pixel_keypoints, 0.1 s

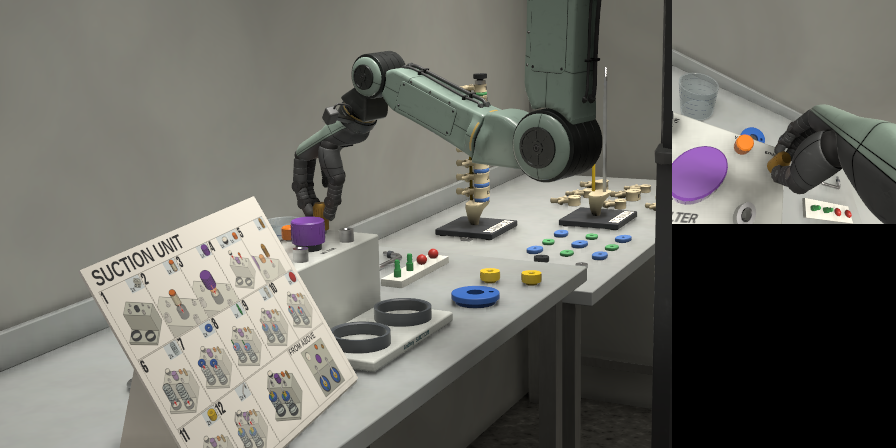R -24 -26 1902, 2 98 20, -68 -14 72, 17, tips 20 38 148, 31 74 149, 8 74 149, -13 51 68. Base. Camera 568, -4 -98 -22

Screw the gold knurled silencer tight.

R483370501487476503482473499t502518495i498492497m500495498r500500500 B500500500
